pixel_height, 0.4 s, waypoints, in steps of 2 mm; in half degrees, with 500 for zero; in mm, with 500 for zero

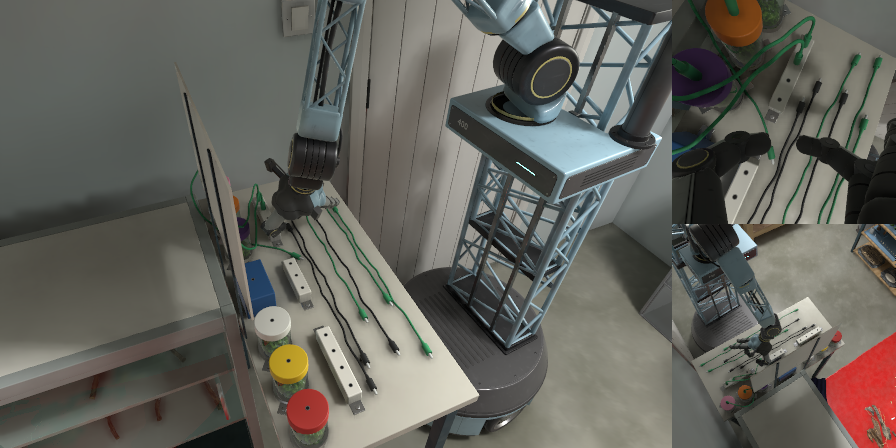R -102 738 828, -23 90 36, 71 -10 70, 29, tips 0 -28 158, 30 125 157, 0 25 160, -30 123 158. Camera 1678, 1 67 74, 100 -1 0

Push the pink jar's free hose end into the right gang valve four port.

R292230462469517475499t500500500i500500500m500501500r500501499
